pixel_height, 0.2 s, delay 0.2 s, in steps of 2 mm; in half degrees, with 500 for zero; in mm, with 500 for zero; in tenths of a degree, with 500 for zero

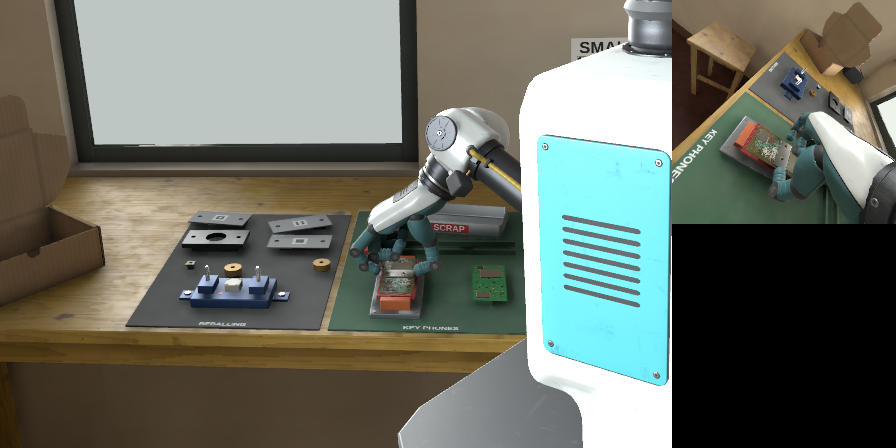R 56 615 1261, 0 100 0, -99 0 13, 28, tips 16 17 107, 16 77 107, 6 44 74, -9 40 66, -21 39 59. Base. Camera 1429, -2 39 92, 100 5 0

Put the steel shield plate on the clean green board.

R397276407500499500493t501505500i501495500m500500499r500500500l500500500 B500500500
